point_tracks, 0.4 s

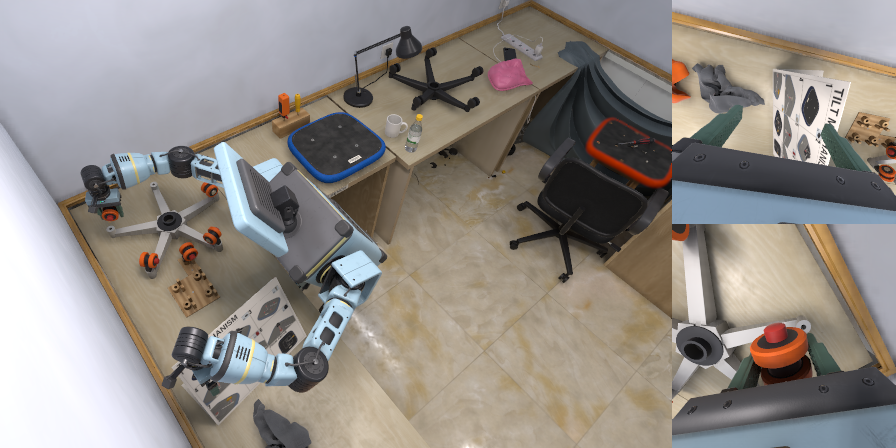R -878 -36 1737, -7 61 79, -97 14 -20, 58. L -363 414 1224, -7 60 80, -61 -66 44, 110. Base. Camera 2333, 7 -60 -80
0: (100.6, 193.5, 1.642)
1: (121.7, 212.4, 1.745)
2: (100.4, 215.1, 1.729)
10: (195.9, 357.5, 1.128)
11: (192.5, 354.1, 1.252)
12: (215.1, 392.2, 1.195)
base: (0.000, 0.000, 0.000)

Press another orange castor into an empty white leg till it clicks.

0: (99.3, 195.9, 1.680)
1: (118.4, 214.7, 1.781)
2: (100.2, 216.5, 1.768)
10: (195.9, 357.6, 1.128)
11: (192.6, 354.2, 1.252)
12: (215.2, 392.4, 1.196)
